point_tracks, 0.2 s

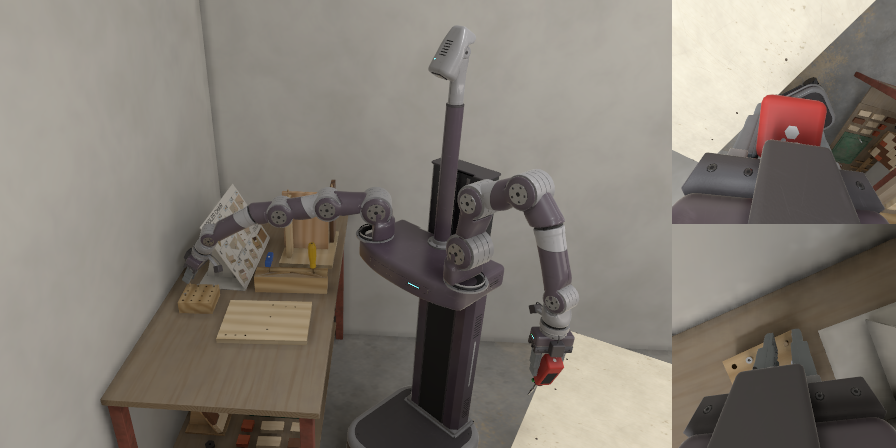R -545 197 1959, -47 71 53, 30 -43 85, 21. L 544 379 1382, 0 89 45, -100 1 -1, 46. Base. Camera 1908, 0 -89 -45
0: (198.8, 254.3, 1.896)
1: (184.9, 279.0, 1.942)
2: (190.8, 273.3, 1.977)
10: (551.8, 331.3, 1.328)
11: (530.8, 368.2, 1.382)
12: (555.9, 368.0, 1.383)
base: (0.000, 0.000, 0.000)

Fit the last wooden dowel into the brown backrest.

0: (199.3, 257.3, 1.902)
1: (185.3, 281.9, 1.948)
2: (191.2, 276.1, 1.983)
10: (551.8, 330.9, 1.328)
11: (532.7, 367.8, 1.382)
12: (553.9, 367.6, 1.382)
